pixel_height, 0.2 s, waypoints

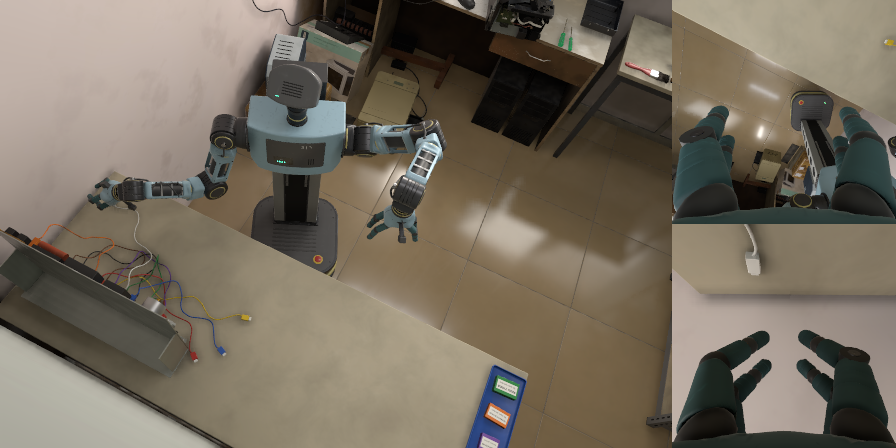R -718 1591 904, -76 60 25, -35 -4 -94, 29, tips 18 -22 131, 19 23 131, -19 22 131, -19 -22 131. L 273 1269 639, 0 100 0, -100 0 2, 112, tips 19 66 131, 19 -66 131, -19 -66 131, -19 66 131. Base. Camera 1730, 8 89 46, 100 -8 0

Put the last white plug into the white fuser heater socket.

R106192108500526492499t500500500i500500500m500499500r500500500 L392230461 B500500500
